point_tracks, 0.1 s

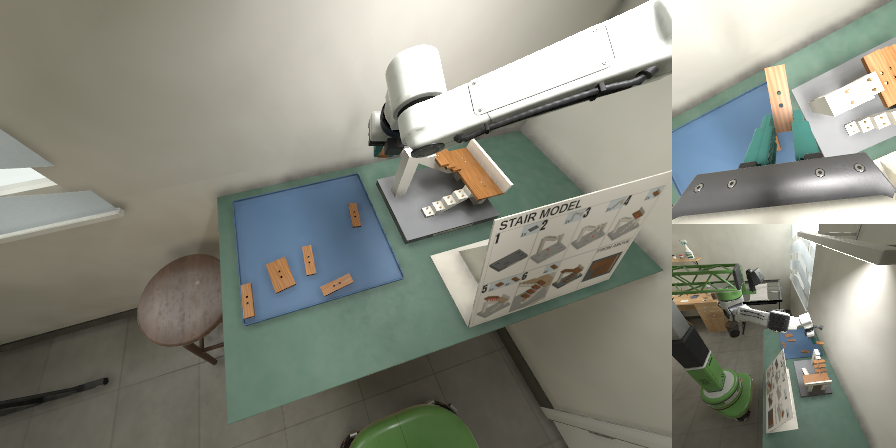R 115 -178 558, 1 10 100, 100 1 -1, 24. Base. Head -17 60. Camera 612, 0 -50 -87
0: (395.6, 122.3, 0.439)
1: (373.7, 148.7, 0.558)
2: (392.2, 148.7, 0.558)
base: (0.000, 0.000, 0.000)
head: (-0.299, 1.049)

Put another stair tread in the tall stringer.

0: (428.8, 109.6, 0.417)
1: (398.4, 140.5, 0.535)
2: (413.9, 139.5, 0.537)
